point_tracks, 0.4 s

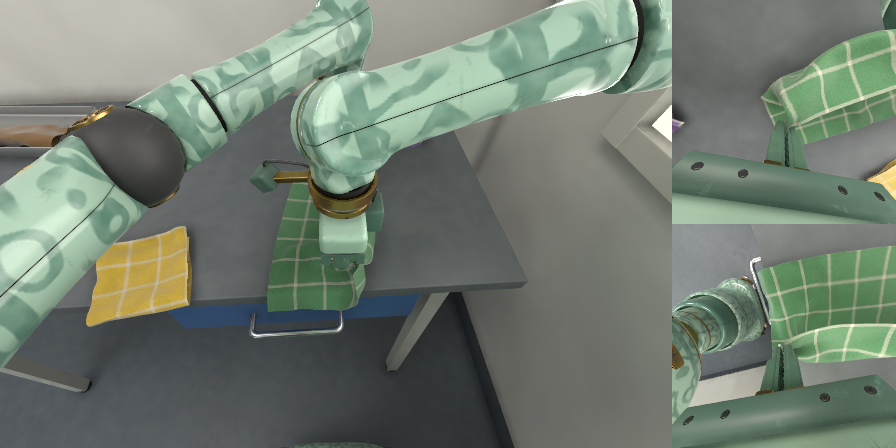R 6 45 420, 0 61 79, -2 -79 61, 3. L 6 -117 551, 0 61 79, -63 61 -48, 2. Base. Head 0 52. Camera 1323, 0 -62 -79
0: (341.1, 196.4, 0.325)
1: (339.8, 262.8, 0.413)
2: (339.4, 248.6, 0.427)
10: (339.4, 96.3, 0.456)
11: (334.4, 161.7, 0.546)
12: (342.0, 155.5, 0.556)
base: (0.000, 0.000, 0.000)
head: (-0.002, 0.908)

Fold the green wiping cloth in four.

0: (292.1, 207.4, 0.345)
1: (299.8, 269.7, 0.431)
2: (301.7, 254.1, 0.447)
10: (310.0, 109.8, 0.475)
11: (310.2, 170.5, 0.565)
12: (317.6, 165.1, 0.574)
head: (-0.001, 0.908)
